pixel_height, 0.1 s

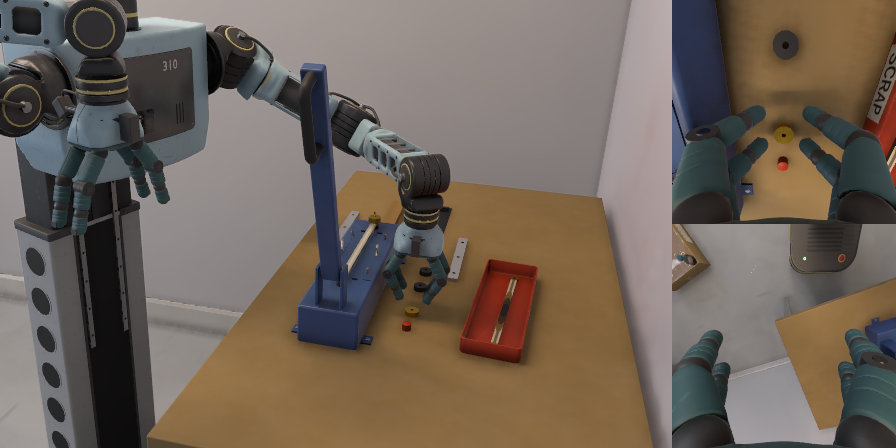R -269 336 854, 0 100 0, 57 0 82, 112, tips 19 -66 131, 19 66 131, -19 66 131, -19 -66 131. L 159 598 1152, 1 100 7, 97 1 -25, 34, tips 19 25 131, 19 -25 131, -19 -24 131, -19 24 131. Base. Camera 640, 1 38 92, 100 -3 0

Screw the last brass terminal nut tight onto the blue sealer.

L414292034500500500499t500501500i500500500m500500500r500500500
